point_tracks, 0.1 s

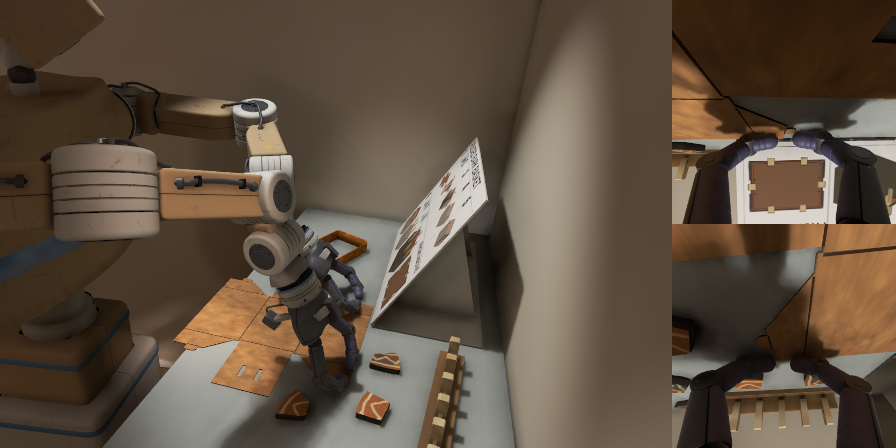R 19 230 686, 44 86 26, 36 -44 83, 14, tips 0 -17 130, 0 14 131. L 48 151 861, 67 71 19, 16 -39 90, 14, tips 0 17 131, 0 -14 130. Base. Camera 495, 6 -91 -41
0: (311.8, 311.1, 0.654)
1: (343.9, 383.3, 0.671)
2: (351.6, 367.1, 0.700)
3: (0.000, -0.017, 0.130)
4: (0.000, 0.014, 0.131)
10: (317.0, 258.2, 0.838)
11: (361.0, 297.4, 0.876)
12: (359.0, 307.3, 0.845)
13: (0.000, 0.017, 0.131)
14: (0.000, -0.014, 0.130)
base: (0.000, 0.000, 0.000)

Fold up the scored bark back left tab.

0: (311.9, 312.1, 0.657)
1: (343.7, 384.4, 0.673)
2: (351.7, 367.2, 0.703)
3: (0.000, -0.015, 0.131)
4: (0.000, 0.018, 0.133)
10: (316.1, 260.3, 0.832)
11: (360.9, 297.7, 0.874)
12: (358.6, 308.8, 0.844)
13: (0.000, 0.014, 0.130)
14: (0.000, -0.017, 0.131)
